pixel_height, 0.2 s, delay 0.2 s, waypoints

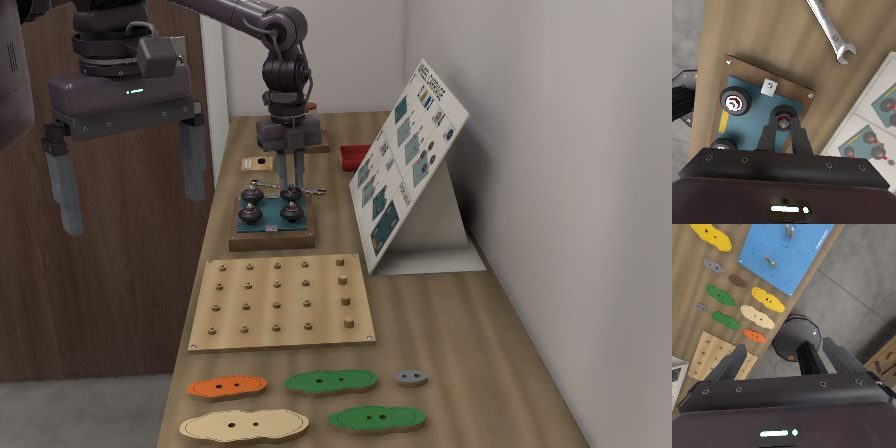R -187 259 662, 0 100 0, -77 0 -64, 110. L -95 508 1388, 1 100 0, 94 0 35, 19. Base. Camera 571, -1 39 92, 100 2 0

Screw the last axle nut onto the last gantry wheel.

R136201312500500500500 L290182063500407500500 B500500500
